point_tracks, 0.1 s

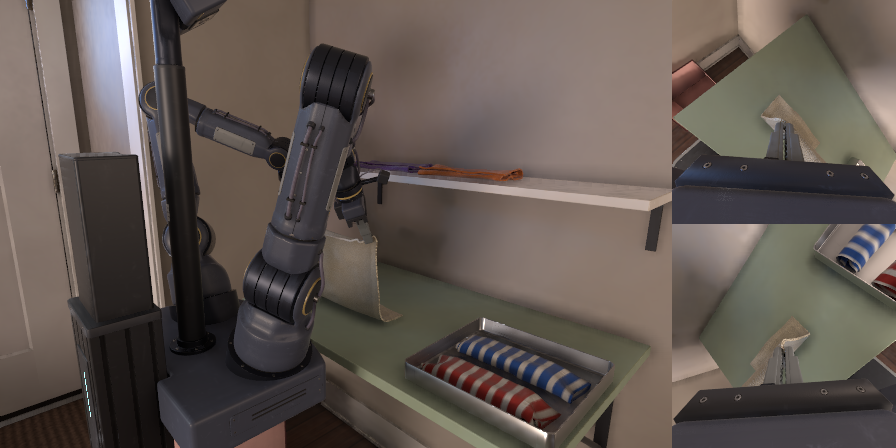R 77 32 1034, 36 79 49, 0 53 -85, 4. L -59 -1 1188, 36 79 49, 93 -30 -20, 2. Base. Camera 489, -1 -98 -22
0: (349.9, 195.2, 0.975)
1: (366.4, 233.3, 1.044)
2: (367.0, 238.7, 1.024)
10: (296.6, 186.7, 1.129)
11: (317.6, 221.4, 1.186)
12: (310.1, 223.8, 1.191)
base: (0.000, 0.000, 0.000)

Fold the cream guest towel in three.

0: (351.4, 195.2, 0.979)
1: (367.8, 233.4, 1.047)
2: (368.3, 238.2, 1.029)
10: (298.6, 186.3, 1.133)
11: (319.1, 221.0, 1.191)
12: (312.1, 223.2, 1.195)
base: (-0.004, 0.000, 0.000)
